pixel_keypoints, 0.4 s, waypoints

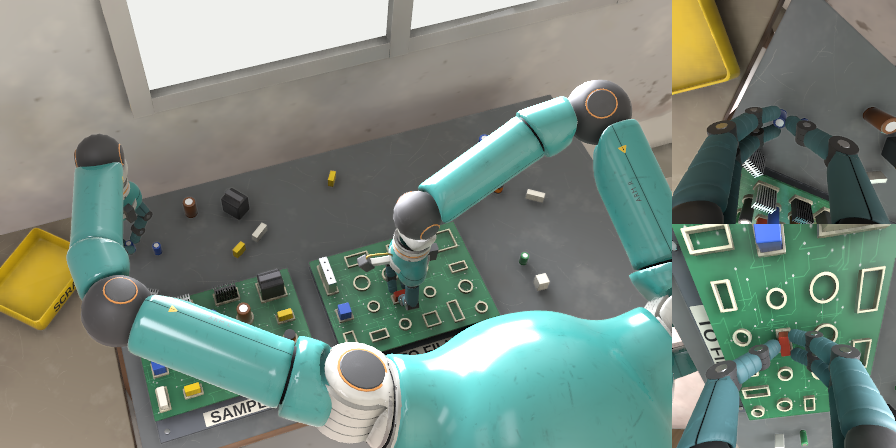R 112 116 1426, -4 55 84, -24 -82 53, 9, tips 0 -12 145, 12 13 147, -12 14 146. L -364 29 1475, 0 56 83, 67 -62 42, 4, tips 0 9 144, 12 -12 146, -12 -11 145. Base. Camera 1289, 1 -56 -83

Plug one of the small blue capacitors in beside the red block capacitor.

R573540494568611492562580497t500493500i500507500m500506500 L327457475342514476335523477t500491496i500509497m500506498 B500500500
